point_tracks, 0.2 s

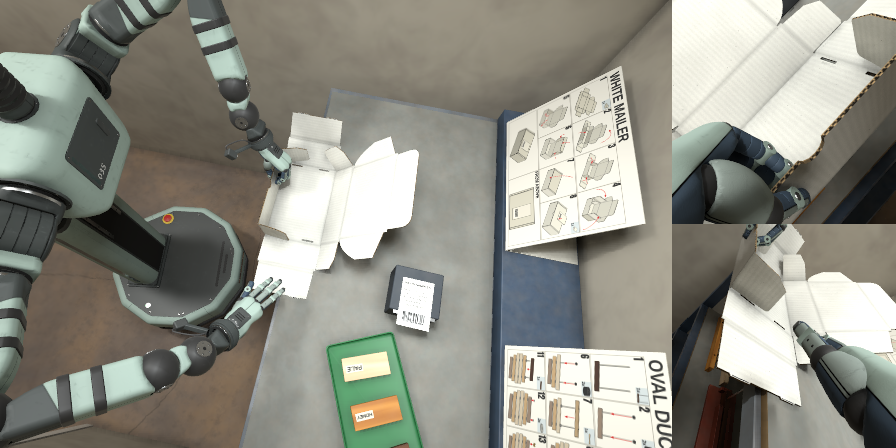R -194 203 859, 7 24 97, 62 -77 15, 25, tips 47 87 63, 23 120 82, 4 129 85, -15 120 84. L -166 -122 1004, -20 52 83, -94 -35 -1, 0, tips 14 -34 103, 17 -44 103, 4 -44 104, -10 -42 101. Base. Camera 1744, 5 -38 -92
0: (235.4, 308.6, 0.743)
1: (246.2, 317.1, 0.855)
2: (258.7, 301.8, 0.862)
3: (0.047, 0.087, 0.063)
4: (0.023, 0.120, 0.082)
5: (0.004, 0.129, 0.085)
6: (-0.015, 0.120, 0.084)
10: (278.0, 148.6, 0.905)
11: (271.3, 177.4, 1.004)
12: (278.2, 180.0, 1.004)
13: (0.014, -0.034, 0.103)
14: (0.017, -0.044, 0.103)
15: (0.004, -0.044, 0.104)
16: (-0.010, -0.042, 0.101)
base: (0.000, 0.000, 0.000)

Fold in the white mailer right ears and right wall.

0: (251.2, 308.3, 0.753)
1: (259.8, 316.7, 0.866)
2: (271.8, 301.1, 0.873)
6: (-0.016, 0.123, 0.080)
10: (278.0, 148.7, 0.905)
11: (271.2, 177.5, 1.004)
12: (278.0, 180.0, 1.005)
13: (0.015, -0.059, 0.090)
14: (0.017, -0.034, 0.098)
15: (0.004, -0.034, 0.098)
16: (-0.009, -0.039, 0.100)
